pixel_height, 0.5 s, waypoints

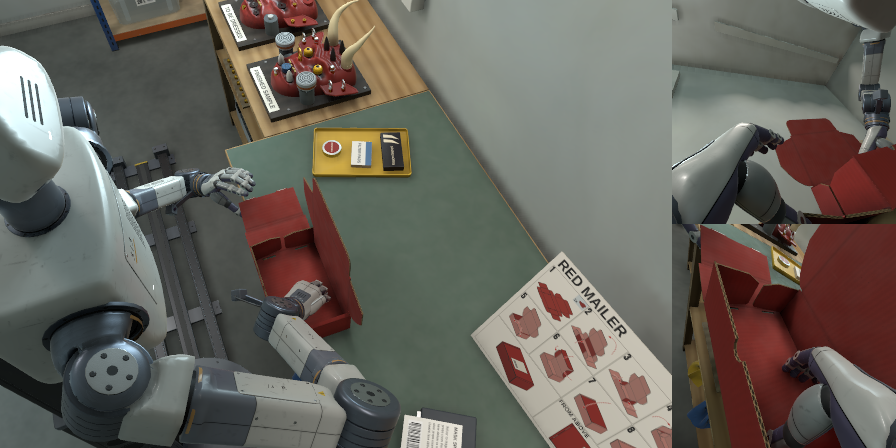R -77 1164 500, 1 100 1, 46 -1 89, 84, tips 15 -3 125, 21 96 125, 4 97 125, -13 96 122, -28 97 106. L -222 1097 754, 84 15 -52, -15 99 4, 96, tips 15 11 123, 21 -104 125, 4 -104 125, -13 -105 121, -28 -103 103. Camera 1181, 0 84 54, 100 0 0

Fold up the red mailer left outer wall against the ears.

R301311007499499502499t503504501i500500500m500506500r500500500l500500500 L250205124481490499500t500497501i500500500m500500500r500500500
